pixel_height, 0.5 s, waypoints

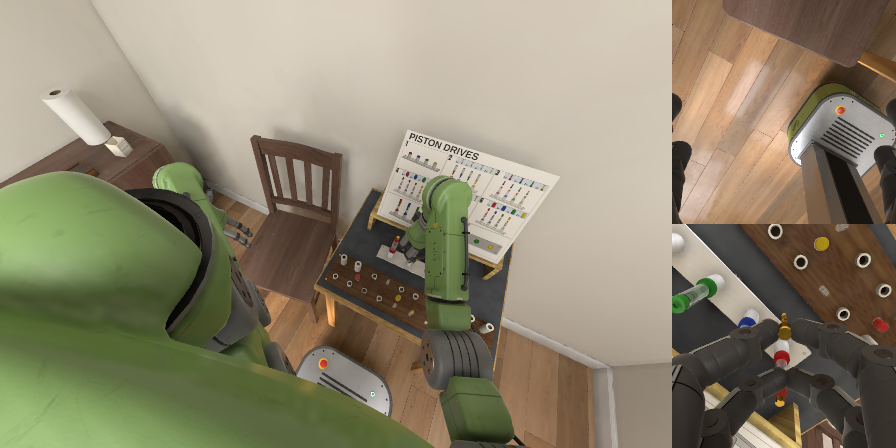R 229 648 326, 0 100 -1, -93 -1 -36, 4, tips 19 -9 146, 18 11 146, -18 7 146, -18 -4 146. L -338 644 365, 0 100 0, 100 0 4, 126, tips 18 74 147, 18 -74 147, -18 -74 147, -18 74 147. Base. Camera 828, 0 84 55, 100 0 0

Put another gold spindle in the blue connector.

R419234177501508500496t500509496i500486494m500489495r500511494 L222239185 B500500500
